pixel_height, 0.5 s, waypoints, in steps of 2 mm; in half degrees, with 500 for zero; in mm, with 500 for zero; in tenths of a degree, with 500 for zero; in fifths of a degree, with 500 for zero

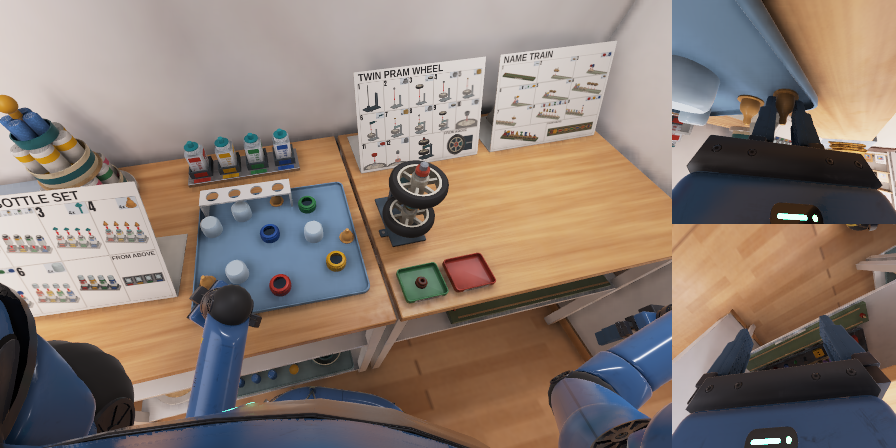R 678 737 183, 0 100 0, -99 0 12, 94. L -318 701 258, -57 76 30, -46 0 -89, 24. Base. Head 7 55. Camera 1509, 0 82 57, 100 0 0

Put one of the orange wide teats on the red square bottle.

R625340386 L197296420500500500498 B500500500
